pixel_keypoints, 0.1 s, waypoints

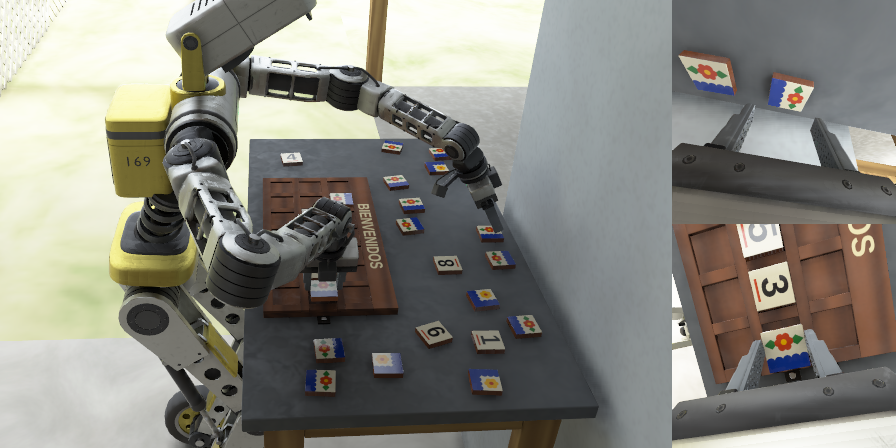R -24 113 1409, -6 58 81, 100 -1 9, 50. L 347 -16 1627, 43 73 53, -8 -55 83, 70. Base. Camera 1740, 4 -84 -55

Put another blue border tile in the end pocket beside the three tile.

R488538503470591503502590502 L635432505647477505658510505 B500500500
